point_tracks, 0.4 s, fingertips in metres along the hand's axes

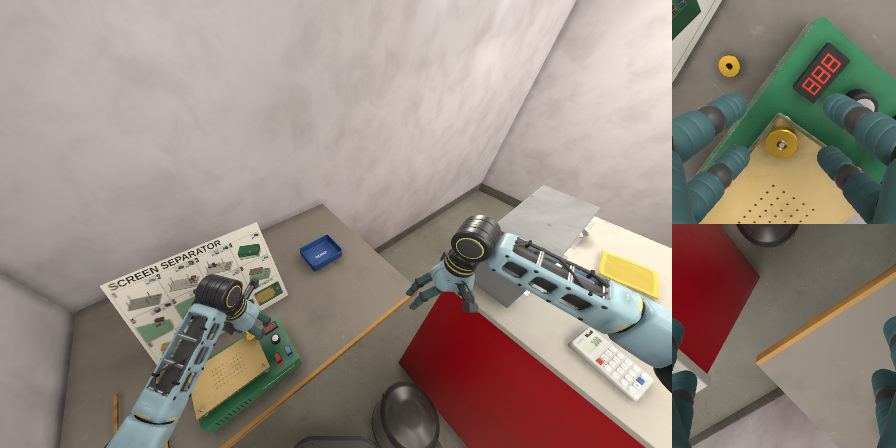R 257 187 563, 0 73 68, -100 0 0, 112, tips 19 -66 131, 19 66 131, -19 66 131, -19 -66 131. L -237 290 634, 3 66 75, 96 20 -21, 43, tips 19 30 131, 19 -29 131, -19 -30 131, -19 30 131. Base. Head 0 43. Camera 776, 0 -73 -68
0: (454.8, 269.4, 0.480)
1: (463.5, 297.4, 0.563)
2: (411.1, 297.5, 0.562)
3 thumb: (0.019, -0.066, 0.131)
4 index: (0.019, 0.066, 0.131)
5 middle: (-0.019, 0.066, 0.131)
6 ring: (-0.019, -0.066, 0.131)
10: (236.0, 309.5, 0.544)
11: (261.1, 328.8, 0.627)
12: (241.5, 322.2, 0.641)
13 thumb: (0.019, 0.030, 0.131)
14 index: (0.019, -0.029, 0.131)
15 middle: (-0.019, -0.030, 0.131)
16 ring: (-0.019, 0.030, 0.131)
base: (0.000, 0.000, 0.000)
head: (0.000, 0.751)

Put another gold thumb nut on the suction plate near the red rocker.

0: (454.6, 269.4, 0.480)
1: (463.4, 297.4, 0.563)
2: (411.0, 297.5, 0.563)
10: (232.9, 306.8, 0.549)
11: (258.5, 324.1, 0.637)
12: (237.6, 320.5, 0.644)
14 index: (0.019, -0.030, 0.131)
